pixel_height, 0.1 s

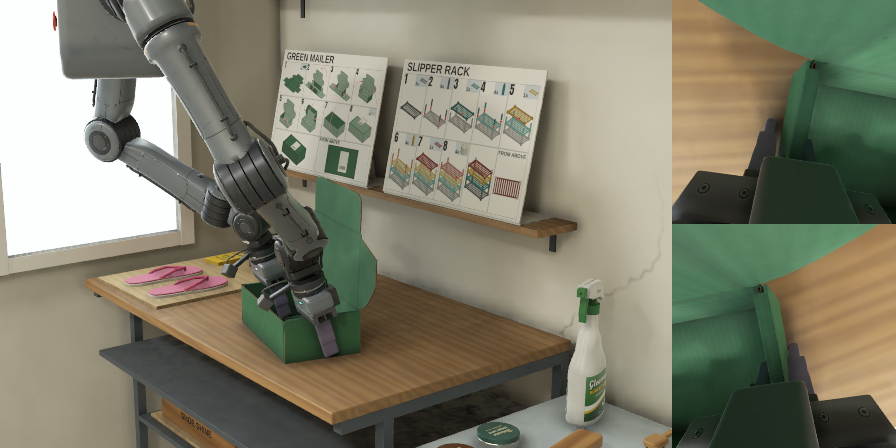R -18 673 1858, 27 96 11, 38 0 -92, 13. L -120 674 2101, 26 96 10, 38 0 -93, 21. Base. Camera 695, 0 23 97, 100 0 0

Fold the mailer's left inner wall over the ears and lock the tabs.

R326348018501500498532 L278309016502500498540 B500500500
